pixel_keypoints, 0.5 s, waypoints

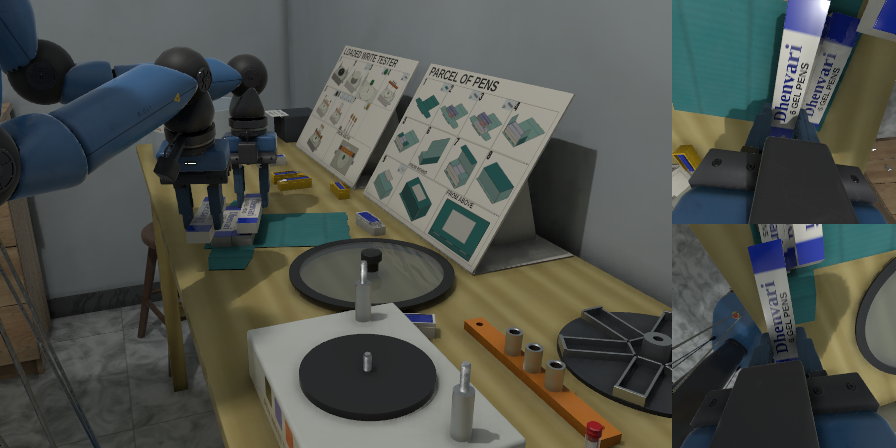R -201 -8 935, 1 84 55, 100 -1 1, 33. L -154 -45 1143, 1 94 33, -100 2 -3, 33. Base. Camera 413, -1 -93 -36

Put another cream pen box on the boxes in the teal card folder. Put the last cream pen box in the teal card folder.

R357384500358491500378490500 L413370502398466501435465501 B500500500
